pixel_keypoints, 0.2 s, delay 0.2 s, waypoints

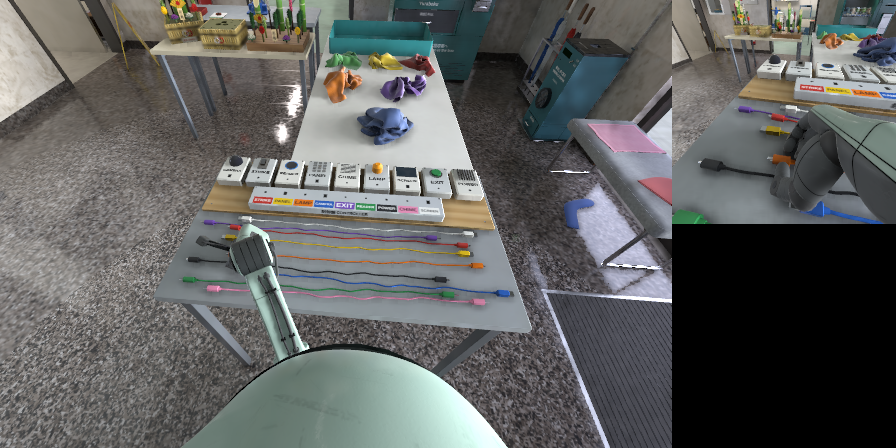R -284 88 803, -54 52 66, 20 -69 70, 9, tips 22 36 128, 24 76 130, 8 52 89, -13 48 79. Base. Camera 678, 0 -63 -77

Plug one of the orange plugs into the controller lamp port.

R414517503399547515402539506t500502500i500499500m500500500r500500500 B500500500
